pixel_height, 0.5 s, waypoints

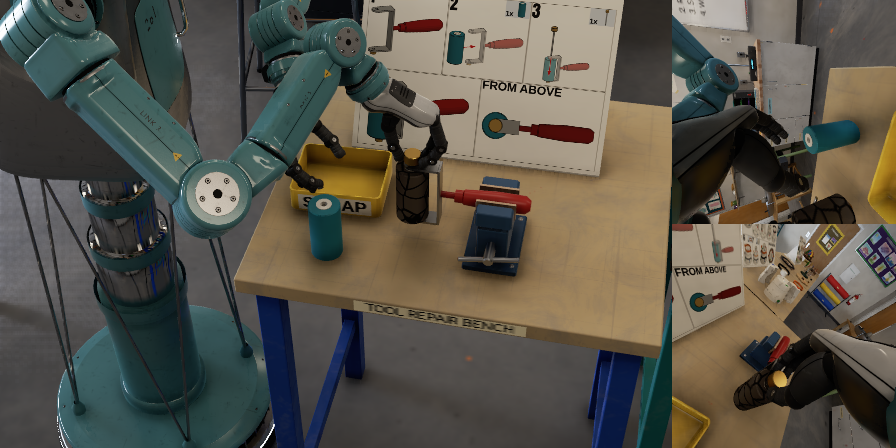R 64 1076 1269, 1 100 1, 97 -1 -24, 22, tips 15 26 125, 24 62 126, 7 63 125. L -69 1093 1269, 62 72 -32, 46 0 89, 66, tips 15 -7 125, 21 -87 126, 4 -88 125. Base. Camera 1245, -3 69 72, 100 5 0

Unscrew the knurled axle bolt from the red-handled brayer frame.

R412154168499399501481t502520494i498490497m499493497 L323165152500499501501t500500500i500500500m500499500 B500500500
